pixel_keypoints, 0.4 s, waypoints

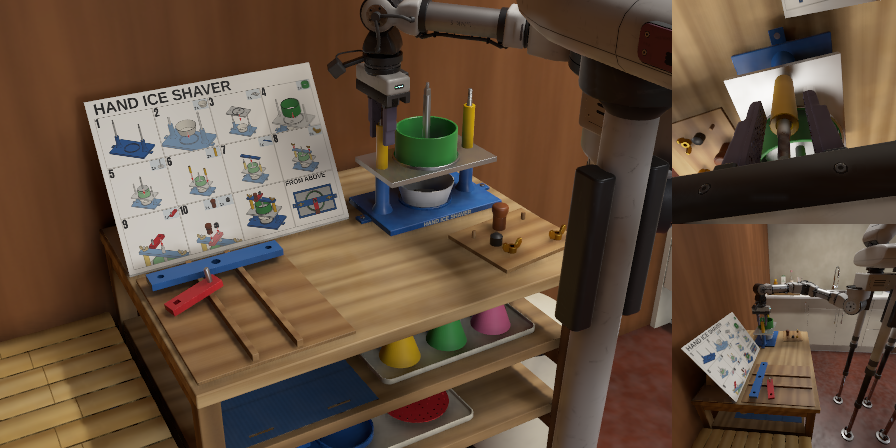R 83 -162 1512, 2 88 48, -46 -41 78, 36. Camera 740, -2 -88 -47

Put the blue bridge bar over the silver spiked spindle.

R545196471
